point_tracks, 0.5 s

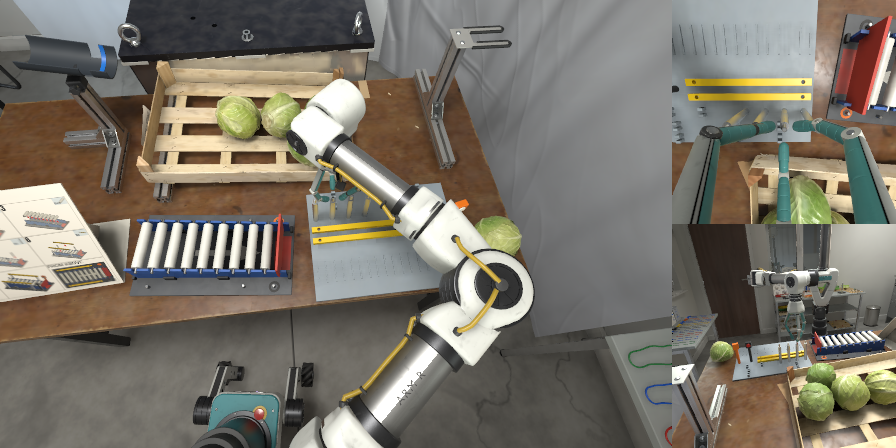R -6 -77 818, -3 42 91, -92 -37 14, 28, tips 0 -20 200, 17 10 200, -18 10 199. Base. Camera 868, 3 -41 -91
0: (334.0, 165.5, 0.709)
1: (341.4, 196.3, 0.815)
2: (324.2, 189.6, 0.822)
3: (0.000, -0.020, 0.200)
4: (0.017, 0.010, 0.200)
5: (-0.018, 0.010, 0.199)
base: (0.000, 0.000, 0.000)

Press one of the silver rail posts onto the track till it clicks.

0: (332.4, 170.1, 0.729)
1: (339.8, 199.4, 0.835)
2: (323.1, 192.9, 0.842)
3: (0.000, -0.021, 0.199)
4: (0.017, 0.011, 0.200)
5: (-0.017, 0.010, 0.199)
